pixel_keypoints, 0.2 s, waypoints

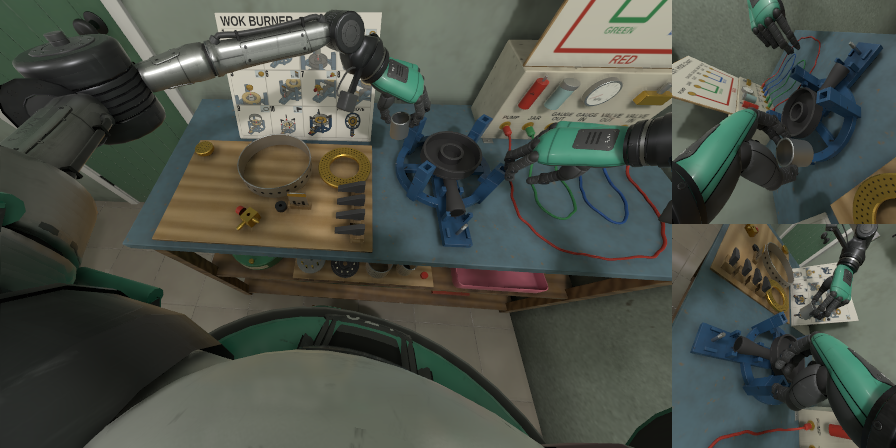R 362 -93 433, 12 18 98, -89 -42 19, 20, tips 15 29 124, 24 65 125, 6 64 125, -10 40 66, -21 39 60. L 146 -238 509, 20 17 97, -97 -11 22, 36, tips 14 -21 124, 24 -73 125, 6 -72 125, -10 -43 56, -22 -42 51. Base. Head 14 57. Camera 511, -2 -46 -89

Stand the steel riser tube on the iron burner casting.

R743378500698434499673420501t500500500i500500500m500500500r500500500l500500500 L598288504578347499598348503t501480495i499511497m500509497r500501500l501500500 B500500500
